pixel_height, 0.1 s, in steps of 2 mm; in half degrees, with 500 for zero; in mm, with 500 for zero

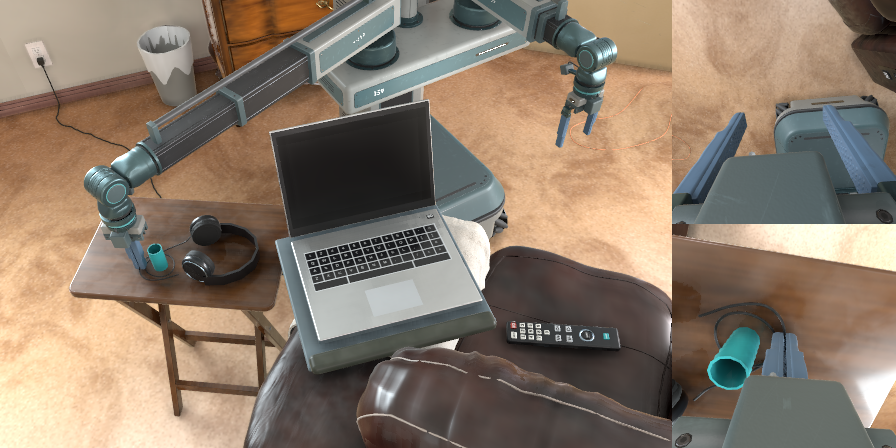R -487 1107 908, 0 100 0, -100 0 7, 1. L 549 1106 1280, 0 100 0, -88 0 -48, 80. Camera 1734, -4 74 67, 100 5 0

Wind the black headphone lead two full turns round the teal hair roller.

R139262314500500500511 L573135314
